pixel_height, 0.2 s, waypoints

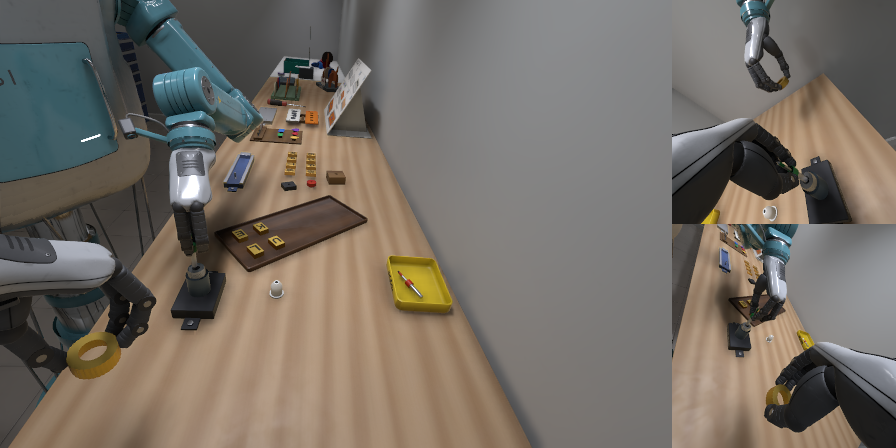R -198 267 191, 0 100 0, 69 0 73, 29, tips 16 24 124, 21 67 125, 4 70 125. L -188 307 401, -2 100 -5, -40 4 92, 5, tips 14 -35 124, 22 -56 126, 4 -54 124. Base. Camera 423, 5 53 84, 100 -9 0

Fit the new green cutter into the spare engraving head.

R089341156500500500485t499513497i499494499m500492498 L193245110499500500495t503491497i499511496m500500500 B500500500
